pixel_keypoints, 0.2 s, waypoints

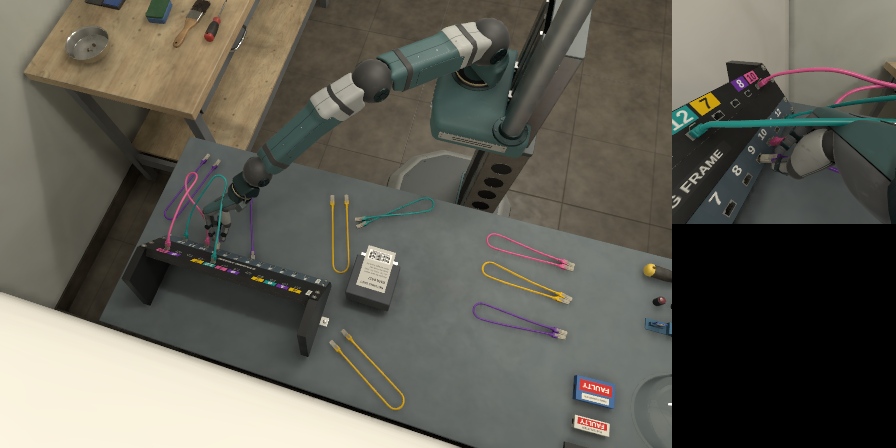R -325 35 1278, -7 88 47, -96 -19 22, 0, tips 12 37 125, 18 58 126, 6 45 63. Base. Camera 2090, -5 -38 -93

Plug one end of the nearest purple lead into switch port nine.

R380461500386520500379517500t505519493i501482493m500500500 B500500500
